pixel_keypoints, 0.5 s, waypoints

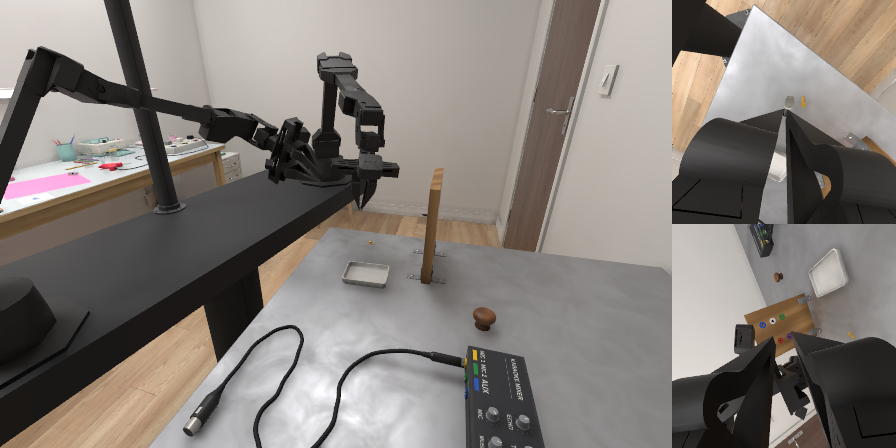R -41 -105 691, 79 57 -23, -35 72 60, 16. L 59 -45 775, -6 89 45, 100 5 3, 4. Camera 1188, -3 -91 -42

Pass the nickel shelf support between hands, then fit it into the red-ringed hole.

R443386531490412534483437534 L534379468528456474522456467
